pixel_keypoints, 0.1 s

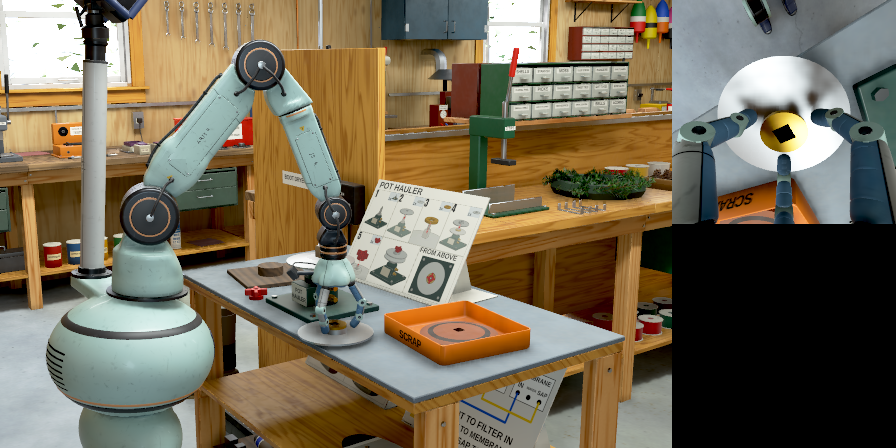R -4 218 1829, 1 98 20, 44 -18 88, 69, tips 0 -43 146, 37 21 146, -37 21 146. Base. Camera 615, -1 -98 -20

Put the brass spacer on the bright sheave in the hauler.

R497567500490650506504638494t500513500i490494500m510494500 B500500500
